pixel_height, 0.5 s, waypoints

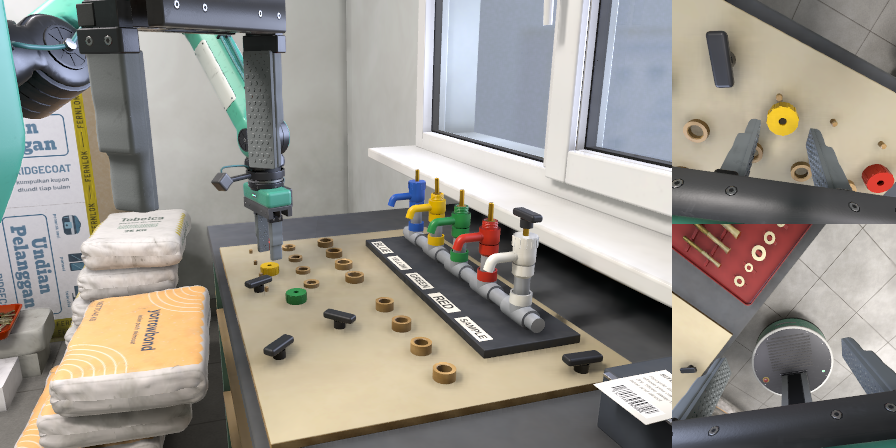R -74 59 327, 0 100 0, -41 0 -91, 110. L -130 344 1014, 0 100 0, -52 0 86, 46. Base. Camera 403, 0 28 96, 100 2 0

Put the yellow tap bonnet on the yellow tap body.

R208164344 L269249057 B500500500
